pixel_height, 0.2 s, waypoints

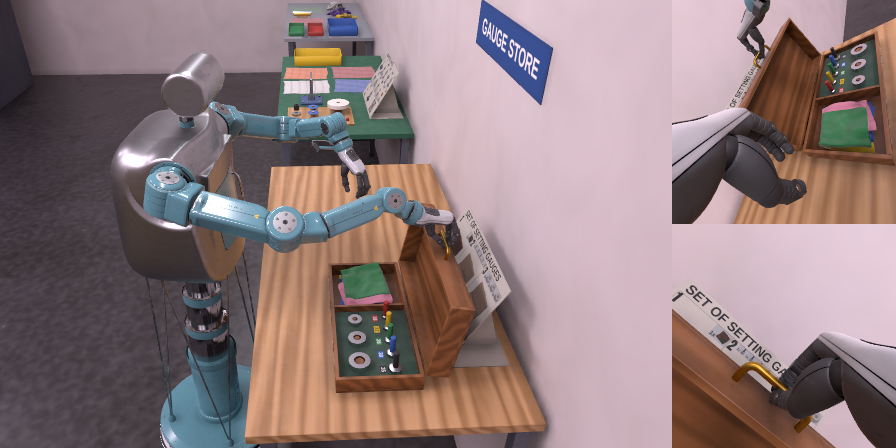R 304 850 1247, 34 94 2, 94 -34 5, 0, tips 14 40 123, 17 50 125, 5 47 122. L 60 871 1574, 0 100 0, -74 0 68, 35, tips 15 -22 124, 24 -72 125, 6 -73 125. Base. Camera 1143, 0 53 84, 100 0 0

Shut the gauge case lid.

R445241298500500500501t503522491i502484494m500495498 L353190272500500500501t500500500i500500500m500500500 B500500500
